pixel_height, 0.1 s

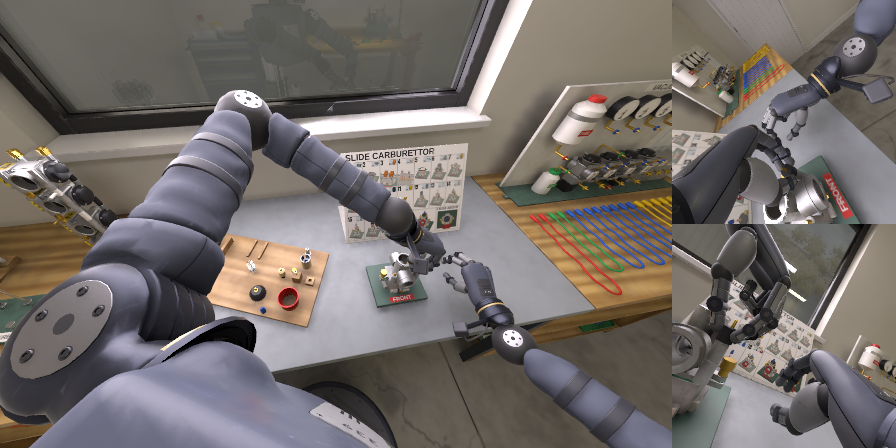R 317 558 331, -16 70 70, 5 -70 71, 23, tips 15 28 124, 24 66 125, 6 66 126, -10 40 66, -21 39 60. L 214 502 302, 0 100 0, -98 0 -19, 10, tips 16 -35 124, 25 -59 125, 6 -59 124, -9 -41 58, -22 -41 52. Base. Head 32 48. Camera 631, 0 74 67, 100 0 0

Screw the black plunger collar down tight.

R447268073t499500500i500501500m499500500r500500500l500500500 L418266129500498500490t500490497i499504498m499504498r499499499l500500500 B500500500
